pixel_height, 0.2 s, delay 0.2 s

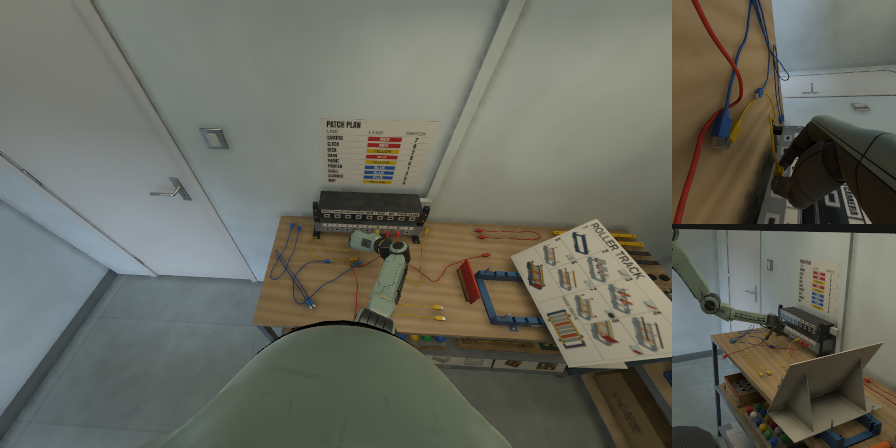R 99 865 620, -2 64 77, -99 -12 7, 1, tips 21 42 148, 23 70 150, 8 54 76, -13 51 67. Base. Head 2 51. Camera 944, 0 78 63, 100 0 0

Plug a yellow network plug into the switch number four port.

R357237074500499500499t504529488i504472487m500499501r500499500 B500500500
